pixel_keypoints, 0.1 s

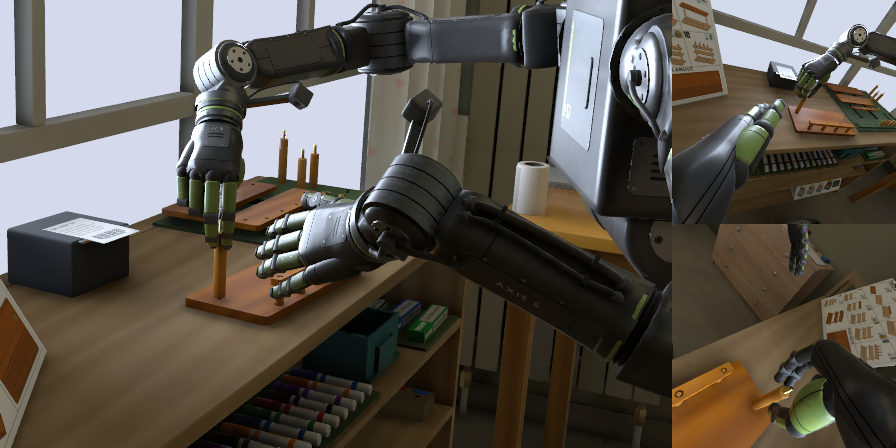R -142 13 1358, -5 98 21, -2 21 -98, 25, tips 15 27 124, 23 67 126, 6 67 125, -10 40 66, -21 39 59. L 31 36 1090, 32 38 87, 92 8 -37, 30, tips 56 -104 75, 26 -144 96, 5 -154 102, -17 -144 97, -39 -121 88. Base. Camera 469, 6 -96 -26

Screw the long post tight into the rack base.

R386373499379508499393520500t500500500i500500500m500500500r500500500l500500500 L491481500550553501508547499t500500501i500501500m500500500r500500500l499498497 B500500500
